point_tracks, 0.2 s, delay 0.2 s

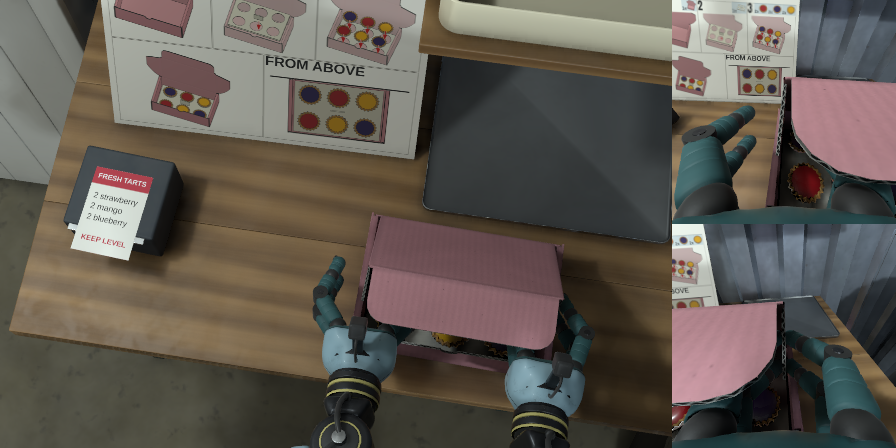R 252 102 1155, 21 -79 57, 97 22 -5, 0, tips 18 -7 130, 19 7 130, -19 7 131, -19 -6 130. L 40 66 1173, 14 -81 58, 99 11 -9, 59, tips 18 37 132, 19 -38 131, -19 -40 130, -19 35 131. Base. Camera 1255, -2 -33 -94
0: (541.3, 402.2, 1.086)
1: (542.2, 308.3, 1.155)
2: (559.0, 312.1, 1.154)
3: (0.018, -0.007, 0.130)
4: (0.019, 0.007, 0.130)
5: (-0.019, 0.007, 0.131)
6: (-0.019, -0.006, 0.130)
10: (355.9, 368.3, 1.104)
11: (402.1, 282.2, 1.169)
12: (336.3, 274.5, 1.176)
13: (0.018, 0.037, 0.132)
14: (0.019, -0.038, 0.131)
15: (-0.019, -0.040, 0.130)
16: (-0.019, 0.035, 0.131)
base: (0.000, 0.000, 0.000)

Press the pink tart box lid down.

0: (541.1, 402.1, 1.088)
1: (542.1, 308.0, 1.156)
2: (558.9, 311.9, 1.155)
3: (0.018, 0.007, 0.123)
4: (0.019, -0.012, 0.120)
5: (-0.019, -0.017, 0.118)
6: (-0.019, 0.014, 0.119)
10: (353.7, 382.8, 1.093)
11: (400.9, 295.2, 1.158)
12: (333.3, 287.2, 1.165)
13: (0.019, 0.038, 0.132)
15: (-0.019, -0.039, 0.131)
16: (-0.019, 0.038, 0.131)
